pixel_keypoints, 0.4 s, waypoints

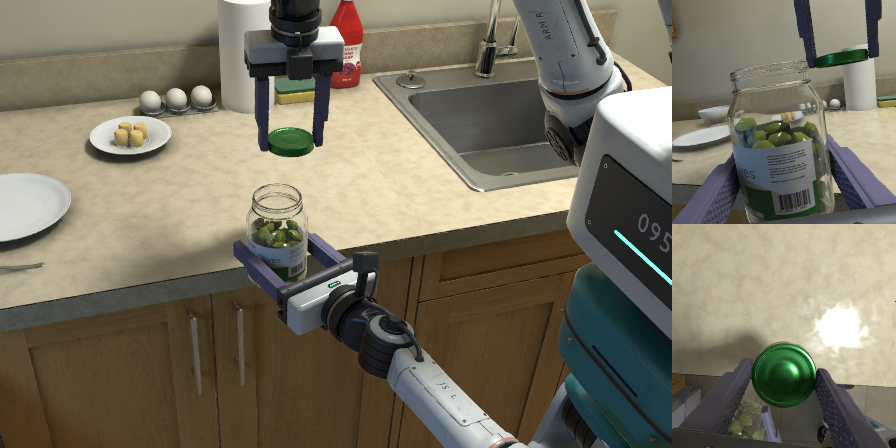R -67 -127 1133, -7 76 64, 96 -11 24, 70. L -95 24 1086, -61 -48 64, 79 -32 52, 80. Camera 722, 5 -82 -57

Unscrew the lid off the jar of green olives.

R458326564430424566481422556 L482590499458508497405539502
